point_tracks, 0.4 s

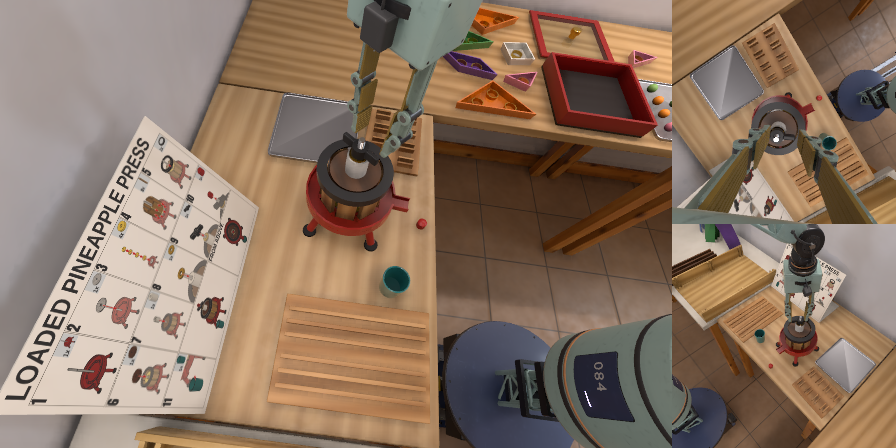R 66 -154 525, -8 44 89, 68 68 -27, 55. Base. Camera 680, 8 -44 -89
0: (393.8, 62.9, 0.418)
1: (359.5, 114.6, 0.535)
2: (392.4, 142.3, 0.515)
base: (0.000, 0.000, 0.000)

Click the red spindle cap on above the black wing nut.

0: (451.3, 97.5, 0.449)
1: (411.4, 140.9, 0.566)
2: (436.3, 166.2, 0.545)
